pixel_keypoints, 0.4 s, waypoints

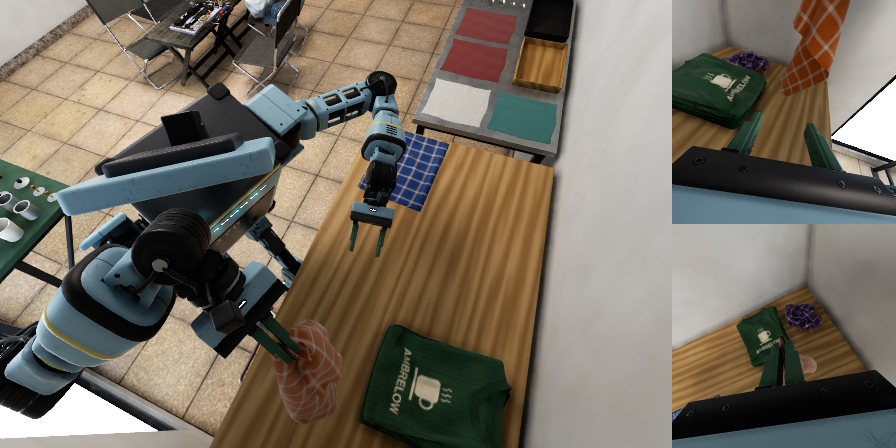R -68 175 470, 57 73 39, -62 69 -38, 5. L 77 69 902, -22 97 -9, -97 -21 14, 59. Base. Camera 1852, -5 -51 -86

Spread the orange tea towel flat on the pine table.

R380563456449649436439668440 L540478506513533498541546492 B500500500
